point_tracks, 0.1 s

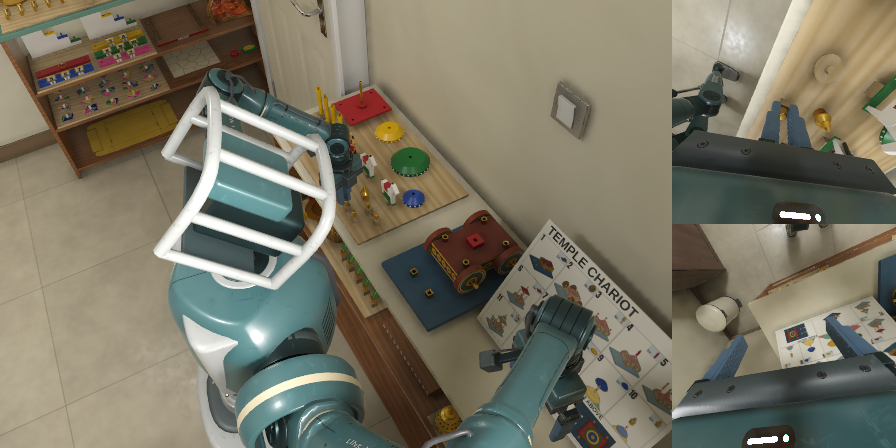R 302 260 921, 9 65 76, -30 -71 64, 110. L 21 -69 1626, 9 64 76, 75 -55 37, 10. Base. Camera 1238, -9 -65 -76
0: (549.9, 357.7, 0.830)
1: (558.5, 436.1, 0.879)
2: (514.9, 359.1, 0.962)
10: (339.1, 164.8, 1.534)
11: (347.1, 194.0, 1.631)
12: (338.6, 200.0, 1.620)
base: (0.000, 0.000, 0.000)

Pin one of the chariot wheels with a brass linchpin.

10: (338.7, 161.9, 1.527)
11: (345.4, 192.4, 1.622)
12: (339.7, 196.5, 1.614)
